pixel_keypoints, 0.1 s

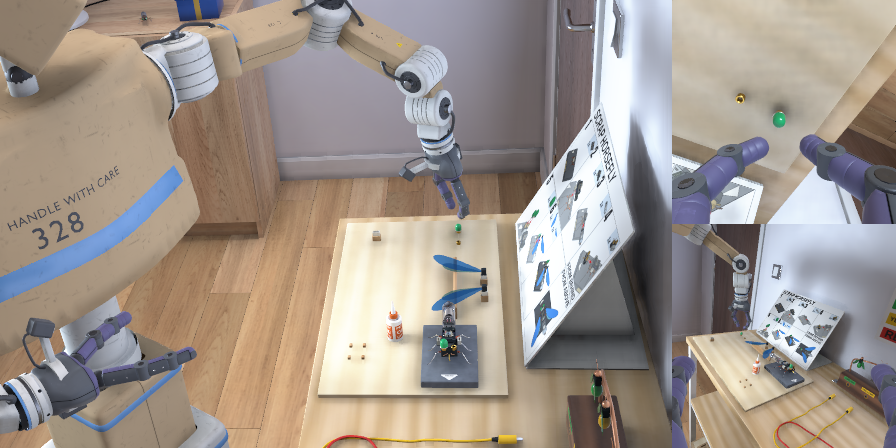R -225 138 1126, 73 -37 57, 66 21 -72, 126, tips 0 -74 146, 0 74 147. L 232 -32 1793, 28 75 59, -40 -47 79, 22, tips 0 20 146, 0 -19 147. Base. Camera 1030, -10 -84 -54

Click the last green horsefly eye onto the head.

R227736500 L605405502611469503624485500t500500500i500500500 B500500500
